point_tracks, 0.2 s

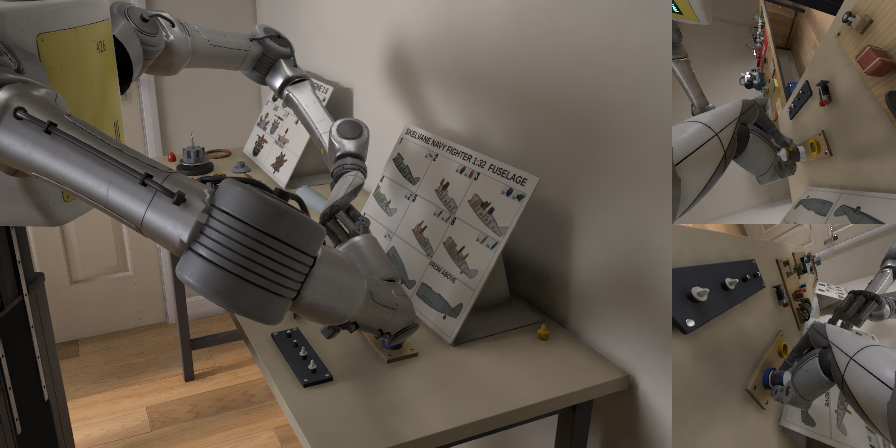R 88 169 1093, 54 66 52, -41 -34 85, 13, tips 15 29 134, 17 67 136, 7 48 68, -11 47 60. L 49 55 1182, 53 83 -19, 68 -28 67, 10, tips 15 -31 134, 17 -66 136, 7 -49 68, -11 -46 60. Base. Camera 597, -2 -93 -37
0: (350.3, 282.2, 1.031)
1: (394.6, 333.3, 1.080)
2: (384.9, 323.7, 1.107)
3: (0.015, 0.029, 0.134)
4: (0.017, 0.067, 0.136)
5: (0.007, 0.048, 0.068)
6: (-0.011, 0.047, 0.060)
10: (326.9, 197.8, 1.206)
11: (368.8, 252.0, 1.193)
12: (357.5, 257.4, 1.172)
13: (0.015, -0.031, 0.134)
14: (0.017, -0.066, 0.136)
15: (0.007, -0.049, 0.068)
16: (-0.011, -0.046, 0.060)
base: (0.000, 0.000, 0.000)

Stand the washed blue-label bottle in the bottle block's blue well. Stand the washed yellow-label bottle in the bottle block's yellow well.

0: (350.0, 281.3, 1.030)
1: (394.8, 333.0, 1.077)
2: (384.3, 322.5, 1.107)
3: (0.015, 0.026, 0.134)
4: (0.017, 0.070, 0.136)
6: (-0.011, 0.046, 0.060)
10: (331.6, 214.1, 1.176)
11: (372.9, 270.8, 1.159)
12: (365.2, 274.7, 1.146)
13: (0.016, -0.042, 0.131)
14: (0.019, -0.053, 0.132)
